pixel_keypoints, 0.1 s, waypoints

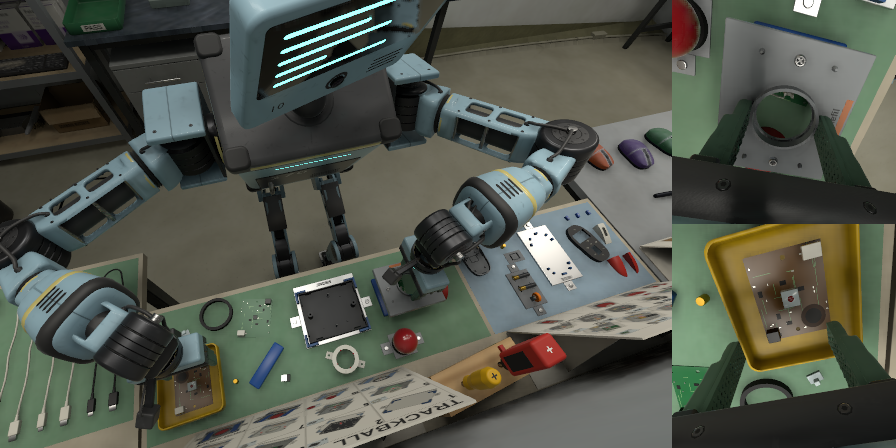R -282 276 612, -3 52 85, -95 24 -19, 74. L 165 129 703, -6 52 85, -28 -83 48, 57. Base. Camera 727, 3 -52 -85

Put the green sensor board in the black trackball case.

R361649544394667528368675546 L589551500567565496579605505 B500500500
